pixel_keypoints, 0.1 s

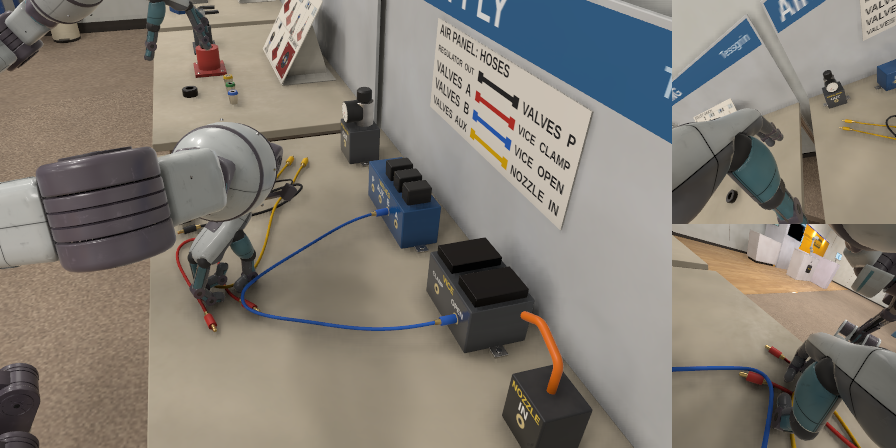R -194 131 1017, 12 89 44, -77 37 -53, 10, tips 24 37 134, 26 79 135, 9 55 92. L -377 -421 1331, 2 83 56, -80 35 -49, 119, tips 21 14 152, 30 -130 154, 6 -130 154. Base. Camera 678, -1 -83 -56

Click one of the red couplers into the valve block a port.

R379520501400602499388610502t500502500i501495500m500500499 L333157500 B500500500
